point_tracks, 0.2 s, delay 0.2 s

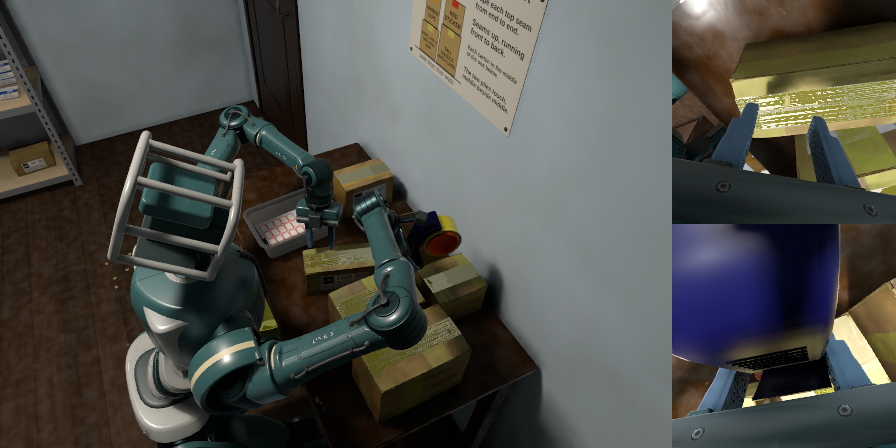R 178 80 1205, 50 54 68, 13 72 -68, 58. L -40 52 1320, 2 84 55, 97 11 -21, 46. Base. Camera 1895, -2 -68 -73
0: (387.4, 229.4, 1.124)
1: (404.8, 244.0, 1.231)
2: (412.3, 268.6, 1.179)
10: (317.9, 203.6, 1.254)
11: (331.8, 244.0, 1.313)
12: (307.9, 241.0, 1.326)
base: (0.000, 0.000, 0.000)

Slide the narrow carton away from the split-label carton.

0: (396.1, 236.3, 1.090)
1: (413.8, 252.4, 1.193)
2: (420.8, 274.7, 1.147)
10: (326.4, 221.4, 1.216)
11: (348.3, 253.1, 1.297)
12: (319.8, 240.1, 1.332)
